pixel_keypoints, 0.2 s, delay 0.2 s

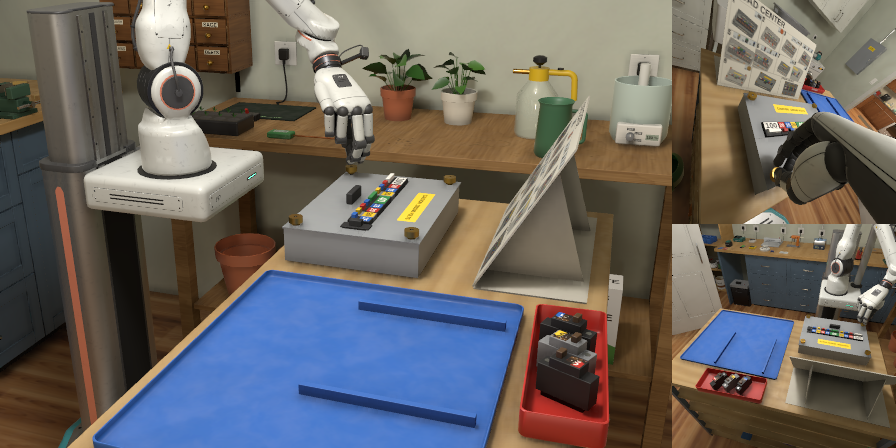R 37 -154 1729, 1 93 36, 43 32 -84, 0, tips 23 60 172, 33 80 176, 8 81 175, -14 61 80, -31 59 72. Base. Camera 599, -2 -93 -36

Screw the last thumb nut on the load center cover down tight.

R515317500513393502519397498t500496503i500501501m500500501r500497512l501497510 B500500500
